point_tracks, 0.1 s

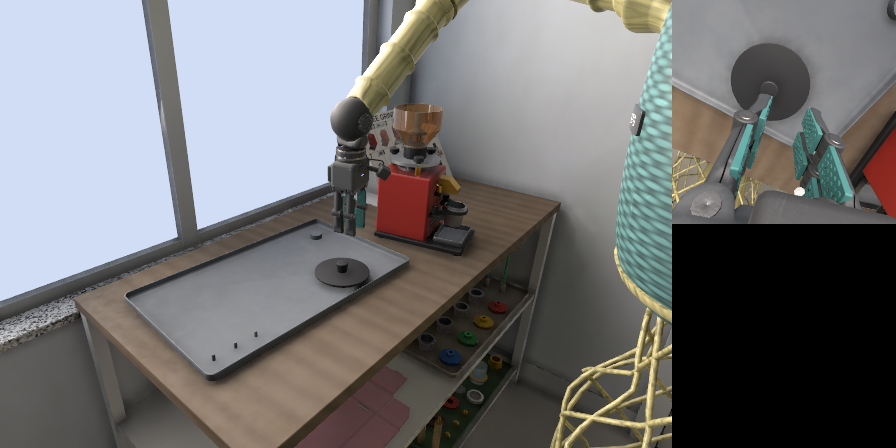R 31 -3 1009, 0 91 42, 48 -37 80, 35. Base. Camera 1327, 1 -91 -42
0: (349.7, 170.6, 0.959)
1: (343.0, 226.1, 0.987)
2: (354.2, 217.1, 1.031)
base: (0.000, 0.000, 0.000)

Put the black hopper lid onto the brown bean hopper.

0: (343.9, 192.2, 0.962)
1: (336.8, 246.9, 0.990)
2: (348.4, 237.2, 1.034)
